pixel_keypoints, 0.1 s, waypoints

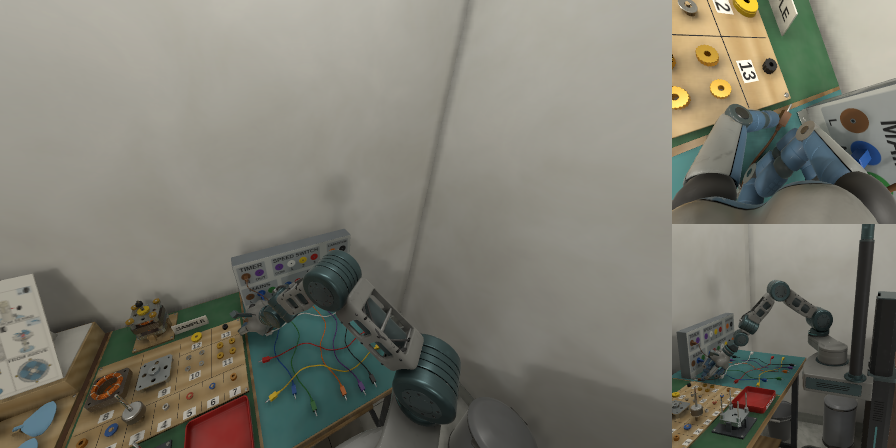R -317 363 842, -58 41 70, 56 -43 71, 21, tips 0 -22 157, -23 0 94, 0 18 157, 18 0 122. Base. Camera 761, 0 -86 -51

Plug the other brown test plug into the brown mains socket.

R426634512411645512417636503t500500500i499500504m500500500r507500487 B500500500
